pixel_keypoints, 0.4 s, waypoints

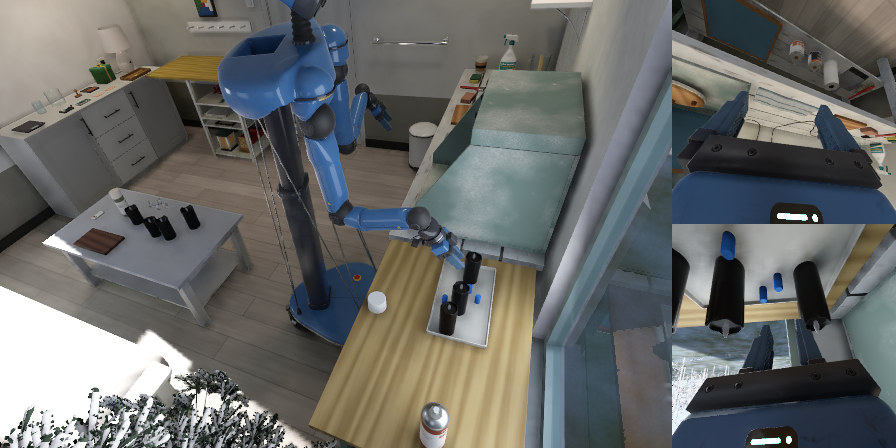R 415 124 1262, 69 63 36, 23 -66 72, 33. L 278 -527 1968, 66 60 45, 11 -67 73, 94. Base. Camera 1993, -12 -74 -66

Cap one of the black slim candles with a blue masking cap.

R609528502636566486636549486 L538324500 B500500500
